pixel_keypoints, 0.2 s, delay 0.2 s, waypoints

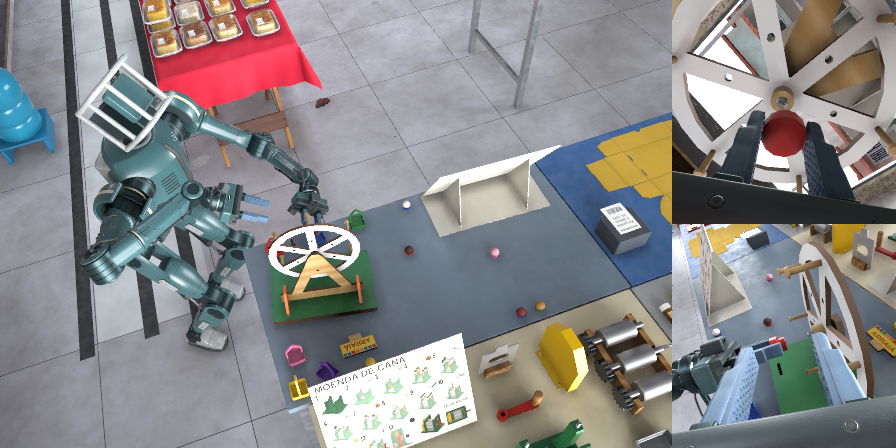R -206 -37 1629, 94 22 26, -2 80 -60, 46. L -74 14 1747, 11 78 -62, 86 24 45, 32. Base. Camera 1631, -9 -60 -79

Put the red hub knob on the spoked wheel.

R387464500429466500427493500 L472463499479507495473505503 B500500500
